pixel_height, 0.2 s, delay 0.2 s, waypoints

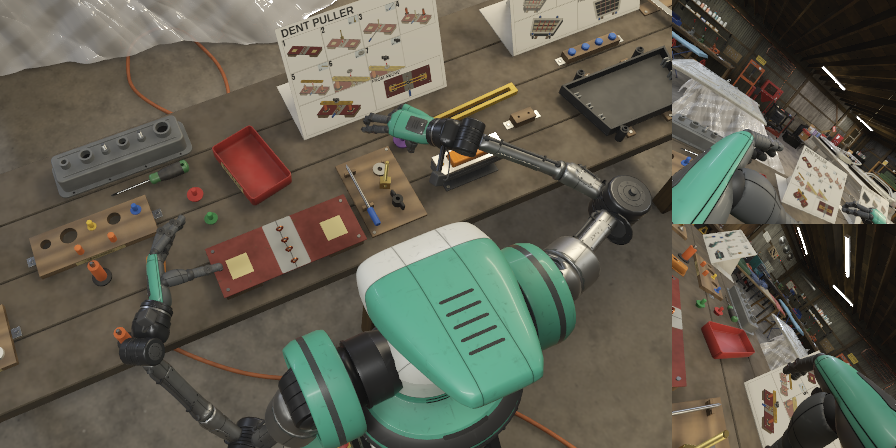R 114 1314 889, -27 88 38, -87 -39 29, 96, tips 15 -12 123, 24 105 124, 6 106 125, -10 40 66, -22 39 60. L -267 1188 563, 74 14 66, 64 17 -75, 96, tips 15 12 123, 21 -106 124, 4 -106 125, -13 -107 122, -28 -104 102. Base. Camera 1519, 0 89 45, 100 0 0

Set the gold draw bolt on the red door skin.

R390144192488501498500t500500500i499500500m500500500r500500499l501500501 L197243331500500500500 B500500500
